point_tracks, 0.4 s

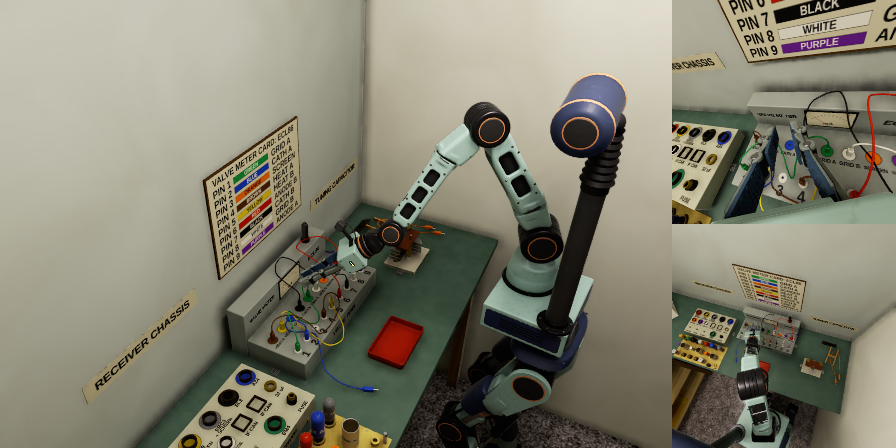R -77 147 1566, -81 46 38, 8 -55 83, 23. Base. Camera 1226, 0 -83 -56
0: (342.2, 257.1, 1.520)
1: (306.3, 280.7, 1.548)
2: (308.1, 271.0, 1.584)
base: (0.000, 0.000, 0.000)

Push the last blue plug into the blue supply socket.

0: (343.7, 254.7, 1.488)
1: (314.1, 287.3, 1.514)
2: (316.0, 279.2, 1.553)
